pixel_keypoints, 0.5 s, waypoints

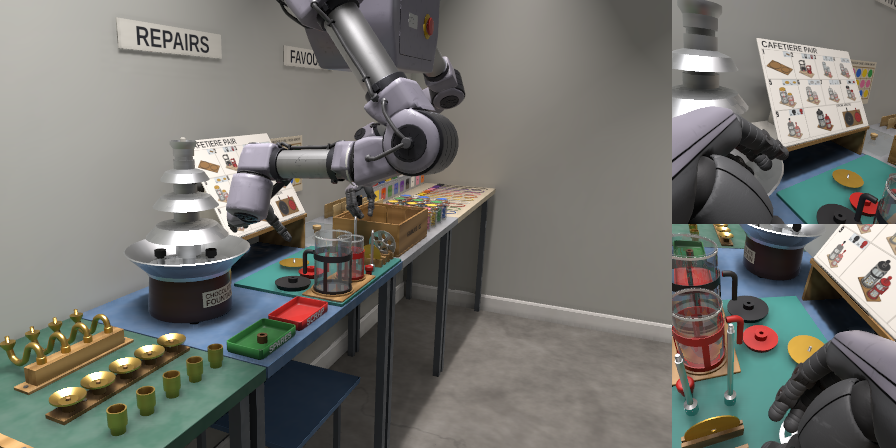R 91 -33 1707, 23 97 -7, -91 19 -37, 16, tips 15 32 124, 22 62 125, 5 62 125, -11 40 66, -27 37 59. L -142 2 1173, 37 52 77, 68 41 -60, 96, tips 15 11 123, 26 -103 125, 5 -104 125, -16 -104 122, -40 -101 104. Base. Camera 513, 1 -97 -23

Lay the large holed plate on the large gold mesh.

R544434486547488512540492499t500501500i500500500m500501500r500500500l500500500 L406453500t500500501i500498500m500500500r500500500l500500500 B500500500
